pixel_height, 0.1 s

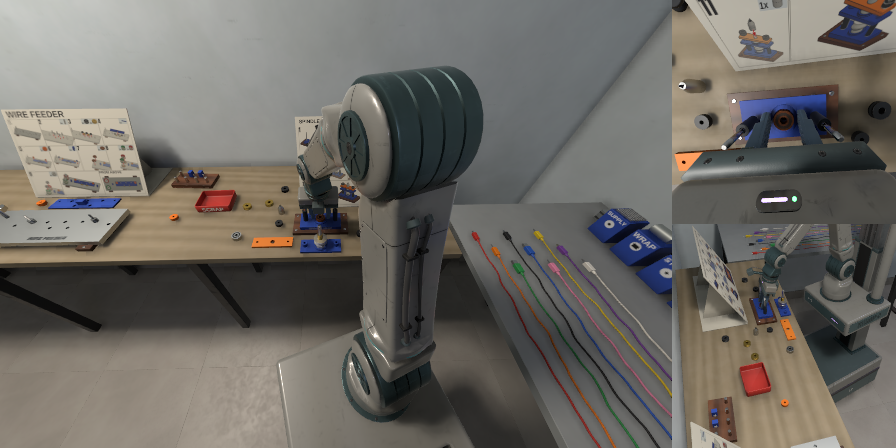R -50 509 517, 0 97 26, 100 0 3, 38. Camera 556, 0 73 68, 100 0 0

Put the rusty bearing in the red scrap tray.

R320214046500500500462
